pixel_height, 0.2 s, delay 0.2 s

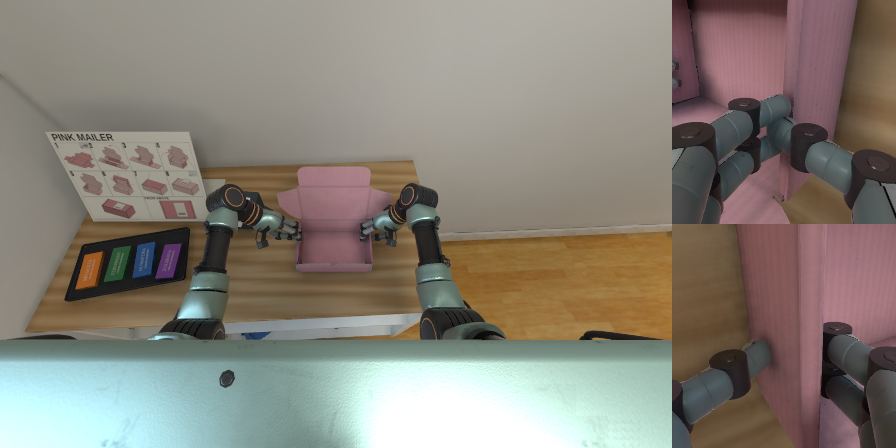R 103 725 373, -44 90 0, -90 -44 0, 8, tips 0 -16 142, 12 9 145, -12 9 145. L -121 684 354, 61 79 0, -79 61 0, 0, tips 0 -1 142, 12 -4 147, -12 -4 147. Base. Head 0 60. Camera 770, 0 86 50, 100 0 0

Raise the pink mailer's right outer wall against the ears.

R368237041500500504492t500515493i500483492m500482491 L295237080499500501500t500502502i500505498m500506498 B500500500
